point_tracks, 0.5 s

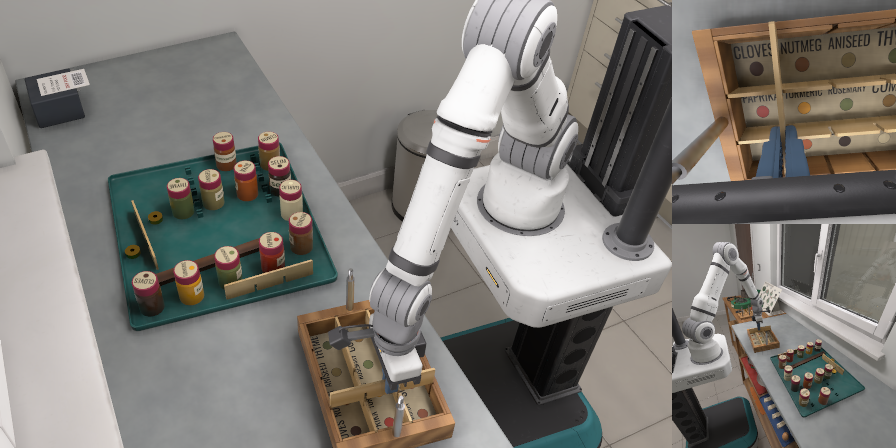R 87 255 1139, -1 70 71, -27 -69 67, 3. Base. Camera 1071, 0 -70 -71
0: (394.6, 337.9, 1.054)
1: (391.7, 387.9, 1.132)
2: (387.1, 375.8, 1.147)
base: (0.000, 0.000, 0.000)

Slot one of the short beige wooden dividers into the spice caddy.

0: (393.4, 348.4, 1.073)
1: (390.4, 396.1, 1.151)
2: (386.4, 385.5, 1.165)
